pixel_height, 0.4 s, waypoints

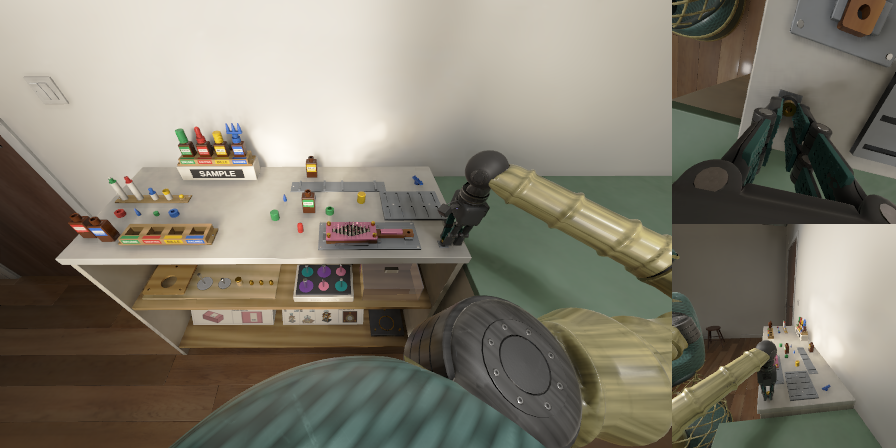R 339 557 497, -1 100 1, -1 -1 100, 15. Base. Head -42 45. Camera 592, 0 71 70, 100 0 0

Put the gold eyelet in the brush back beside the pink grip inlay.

R441227062500500500492 B500500500
